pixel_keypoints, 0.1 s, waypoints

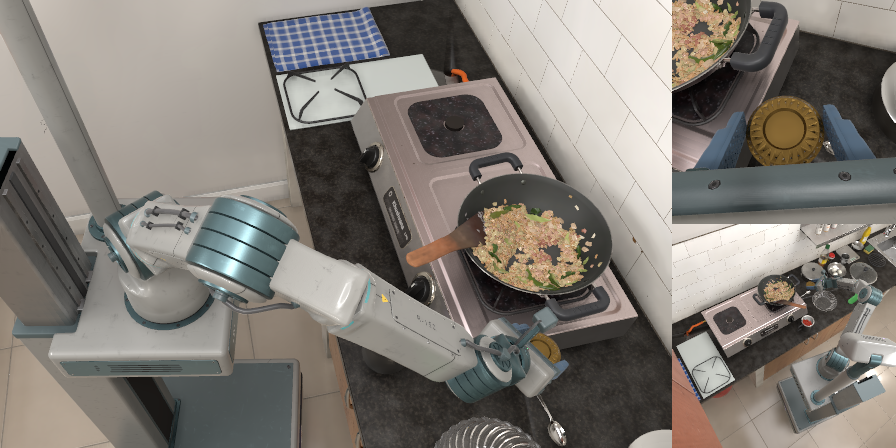R 321 196 967, 63 4 78, 60 62 -51, 69. Base. Camera 1100, -1 -61 -79

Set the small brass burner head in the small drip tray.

R661668505672628504713683507 B500500501
